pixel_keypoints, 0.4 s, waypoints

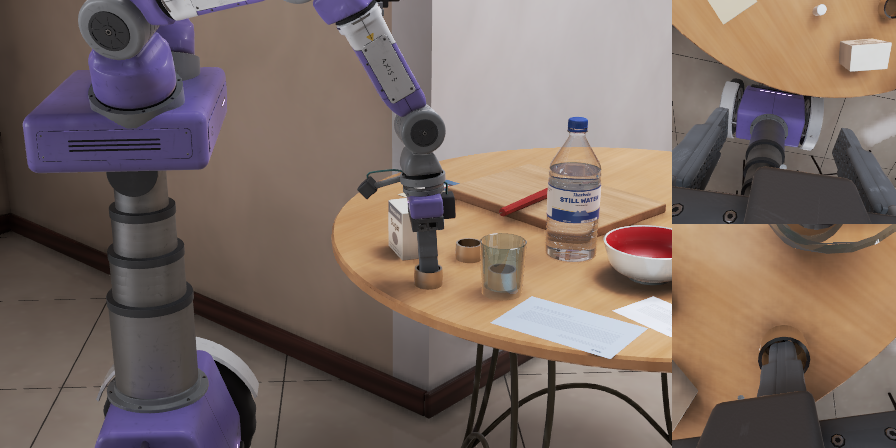R 147 64 1700, 9 94 32, 1 32 -95, 0. L 66 -312 1884, 2 94 34, 1 34 -94, 94. Camera 1388, -2 -94 -34

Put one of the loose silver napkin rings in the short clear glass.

R586456501590557504592567498
